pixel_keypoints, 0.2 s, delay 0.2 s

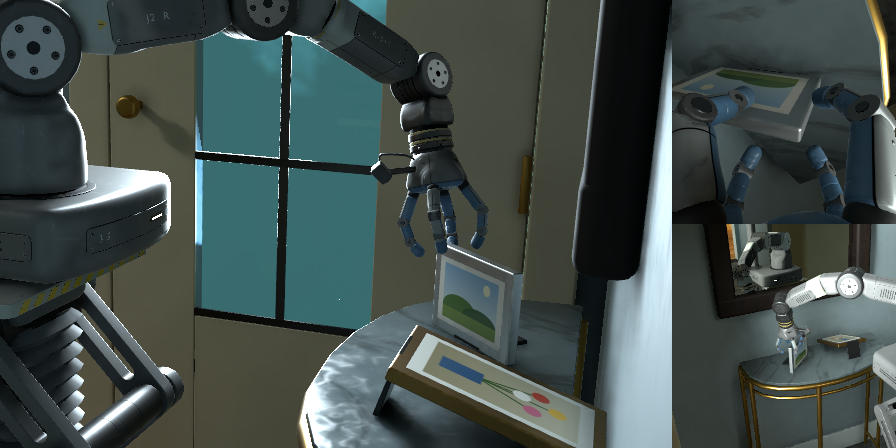R 151 27 1235, 15 99 -5, 30 0 96, 65, tips 0 -40 124, 39 0 123, 0 39 124, -39 0 124. Camera 1154, 4 -97 -23

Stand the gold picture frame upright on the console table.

R581345509601461494604476500t500498500i503500500m500503500r497500500
